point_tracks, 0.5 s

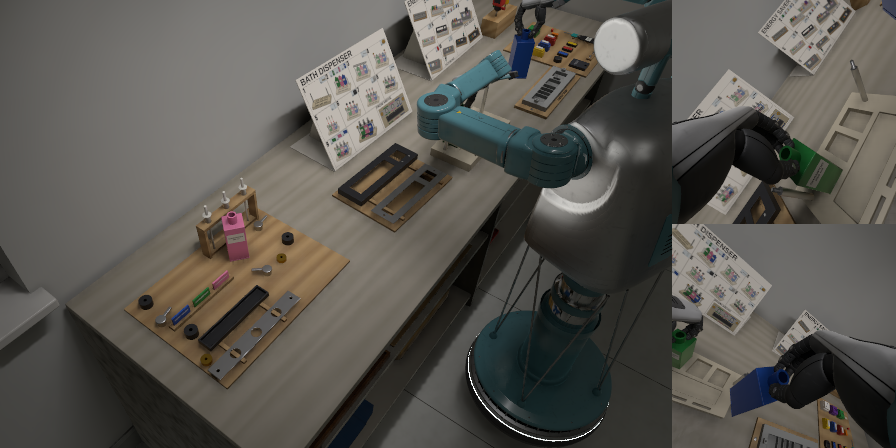R 562 -563 1658, -1 70 72, -65 -54 52, 15, tips 15 33 123, 24 64 125, 6 63 124. L 378 -357 1716, -2 69 73, 53 62 -58, 16, tips 16 -32 124, 24 -63 125, 7 -62 125. Base. Camera 1139, 1 -70 -72
0: (536.8, -8.9, 1.572)
1: (531.0, 33.8, 1.649)
2: (521.0, 29.4, 1.667)
3: (0.015, 0.033, 0.123)
4: (0.024, 0.064, 0.125)
5: (0.006, 0.063, 0.124)
10: (466.8, 70.8, 1.629)
11: (463.1, 108.6, 1.705)
12: (455.5, 102.7, 1.726)
13: (0.016, -0.032, 0.124)
14: (0.024, -0.063, 0.125)
15: (0.007, -0.062, 0.125)
base: (0.000, 0.000, 0.000)

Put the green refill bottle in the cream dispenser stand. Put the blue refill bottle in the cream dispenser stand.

0: (536.8, -9.0, 1.572)
1: (528.9, 32.8, 1.653)
2: (523.1, 30.3, 1.663)
3: (0.016, 0.045, 0.119)
4: (0.023, 0.057, 0.123)
5: (0.006, 0.057, 0.122)
10: (466.0, 74.9, 1.638)
11: (460.8, 111.1, 1.719)
12: (456.3, 107.6, 1.731)
13: (0.017, -0.045, 0.120)
14: (0.023, -0.058, 0.124)
15: (0.006, -0.055, 0.122)
